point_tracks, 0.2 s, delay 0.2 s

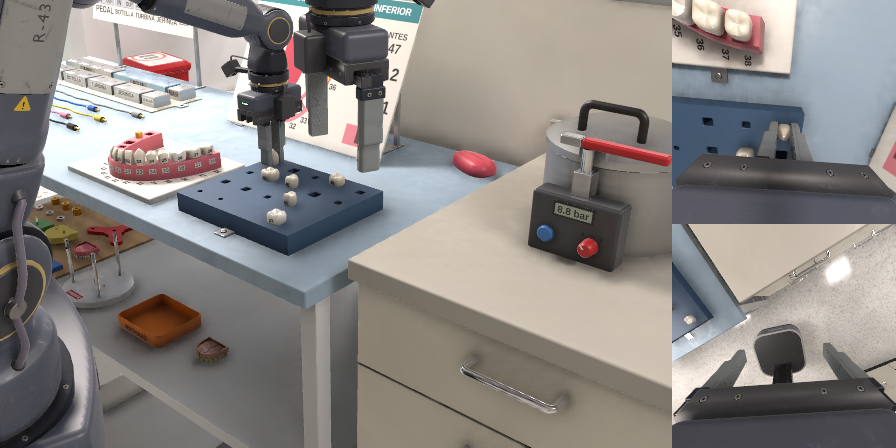R 6 -86 799, 1 90 43, 42 38 -82, 110. L -112 -119 1363, 1 91 42, 66 -32 68, 17. Base. Camera 511, -1 -91 -42
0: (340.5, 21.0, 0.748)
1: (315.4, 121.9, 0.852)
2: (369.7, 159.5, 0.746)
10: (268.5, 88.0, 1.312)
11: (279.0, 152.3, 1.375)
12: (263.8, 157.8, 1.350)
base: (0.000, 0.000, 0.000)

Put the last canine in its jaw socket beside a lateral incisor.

0: (340.5, 21.0, 0.748)
1: (315.3, 121.8, 0.852)
2: (369.7, 159.5, 0.746)
10: (266.6, 71.3, 1.301)
11: (273.6, 138.1, 1.358)
12: (265.3, 140.9, 1.345)
